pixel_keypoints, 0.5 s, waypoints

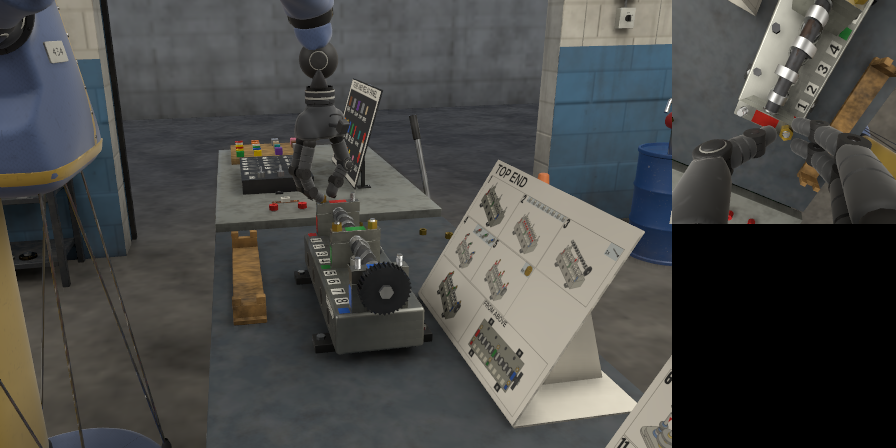R -27 -71 1265, 3 95 32, -83 20 -52, 18, tips 0 -21 176, 15 19 178, -15 20 178. Base. Camera 513, -2 -95 -31

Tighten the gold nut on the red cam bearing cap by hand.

R483362502485444506484450497t500500500i500500500m500499500 B500500500
